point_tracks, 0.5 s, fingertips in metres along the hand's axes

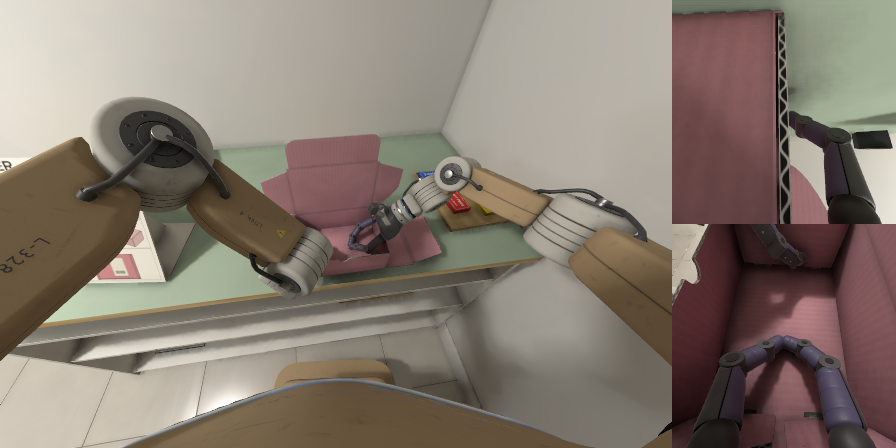R 45 55 617, -72 52 45, -17 -77 62, 0, tips 0 -6 144, 0 4 145. L -108 54 605, -11 -12 99, -99 12 -9, 12, tips 0 9 144, 0 -20 144. Base. Head -2 51. Camera 529, 0 -63 -78
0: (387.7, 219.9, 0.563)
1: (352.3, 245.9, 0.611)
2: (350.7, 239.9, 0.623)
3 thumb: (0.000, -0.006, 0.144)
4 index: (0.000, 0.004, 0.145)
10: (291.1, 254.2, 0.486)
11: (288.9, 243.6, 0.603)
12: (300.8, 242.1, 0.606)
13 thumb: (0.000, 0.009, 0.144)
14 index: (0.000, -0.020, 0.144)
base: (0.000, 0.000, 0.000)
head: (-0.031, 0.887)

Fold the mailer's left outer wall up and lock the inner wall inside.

0: (387.3, 223.3, 0.570)
1: (352.4, 248.8, 0.618)
2: (350.9, 242.8, 0.630)
3 thumb: (0.000, 0.013, 0.133)
4 index: (0.000, -0.026, 0.125)
10: (293.1, 258.8, 0.497)
11: (292.6, 246.4, 0.615)
12: (300.0, 245.4, 0.616)
13 thumb: (0.000, -0.005, 0.138)
14 index: (0.000, -0.002, 0.138)
